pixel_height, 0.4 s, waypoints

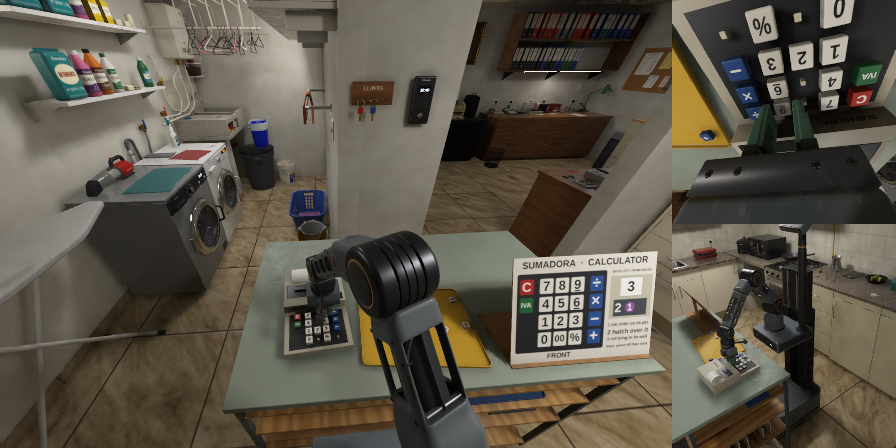R -38 644 454, 0 100 0, -99 0 -15, 23. Base. Camera 702, 0 57 82, 100 0 0

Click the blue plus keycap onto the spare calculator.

R335292109499544500500 B500500501
